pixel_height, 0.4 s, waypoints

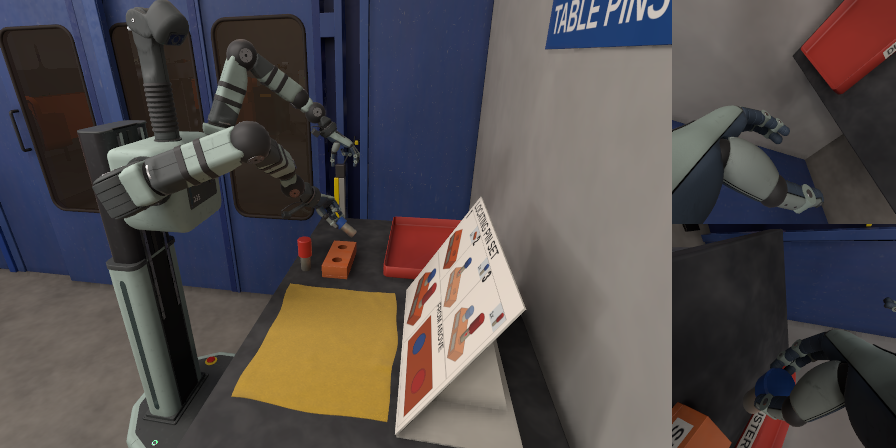R -6 482 1126, 62 76 -19, 29 1 96, 28, tips 14 18 104, 20 57 105, 4 61 105, -9 36 47. L 20 352 1358, -1 100 0, -100 -1 0, 63, tips 13 -1 105, 20 -77 105, 5 -77 105, -8 -34 55. Base. Camera 557, -1 40 92, 100 3 0

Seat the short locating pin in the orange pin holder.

R337200153504500514485t501533486i497480493m500484494r500499500 L343162206500500500499t500500499i500500500m500500500r500500500 B500500500
